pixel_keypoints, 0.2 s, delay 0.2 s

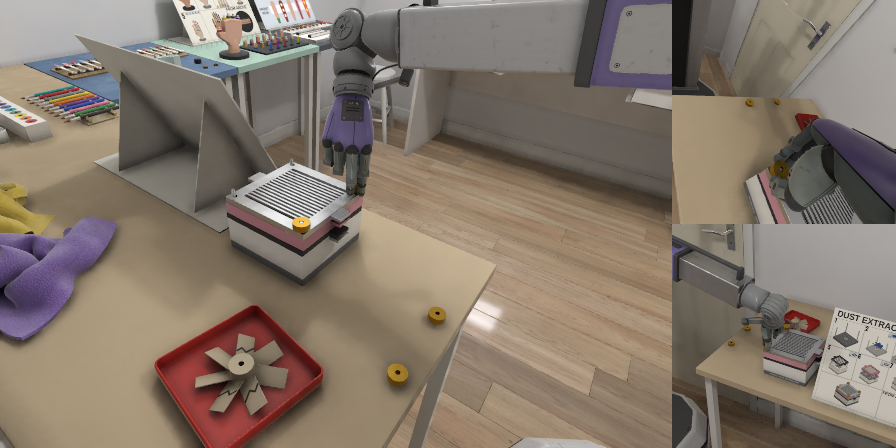R 33 -67 680, -4 81 59, -5 58 -81, 17, tips 15 31 122, 24 62 123, 6 63 123, -9 30 74, -17 31 65. Base. Camera 1216, 5 -81 -58

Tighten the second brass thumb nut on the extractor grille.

R524333500524435485514440513t503520492i498488497m500490496r500499495l501499495
